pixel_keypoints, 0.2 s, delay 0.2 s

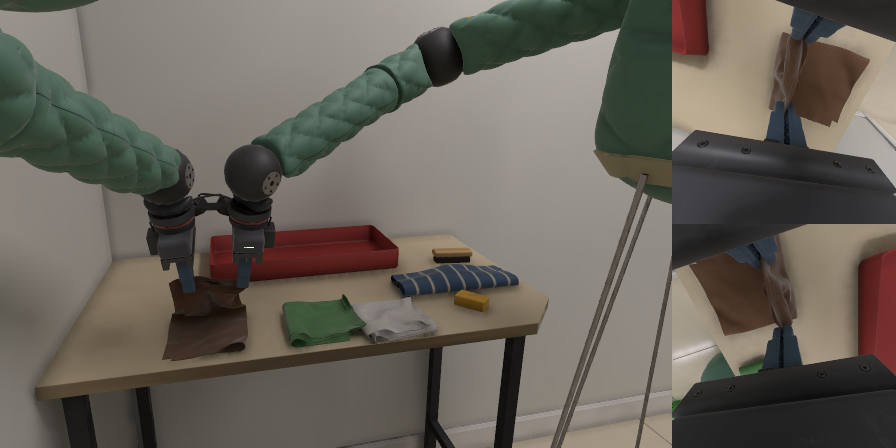R -165 97 834, -18 85 50, -19 -53 83, 2. L -255 103 815, 1 84 54, 21 52 -83, 3. Base. Camera 417, 0 -96 -28

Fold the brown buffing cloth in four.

R413528456408613474408602468 L337534453352621472351610466 B500500500
